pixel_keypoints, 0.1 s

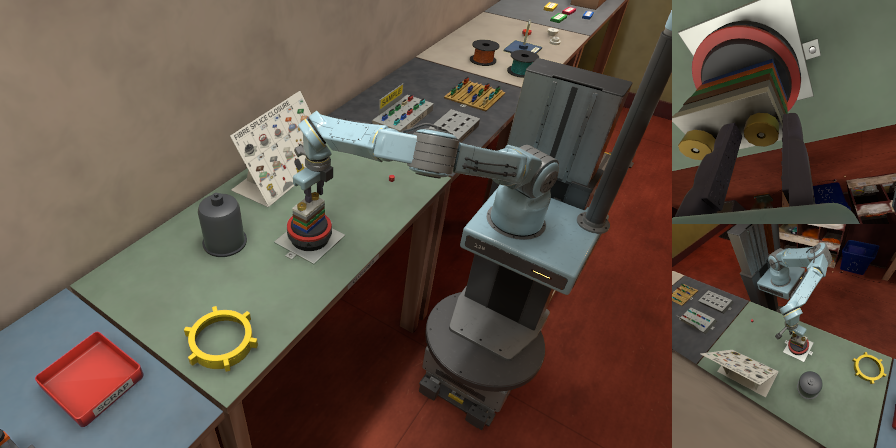R -48 -91 1457, 0 75 66, 66 -49 56, 35. Camera 1040, 0 -75 -66

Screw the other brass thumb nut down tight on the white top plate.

R479395502476458499482440504
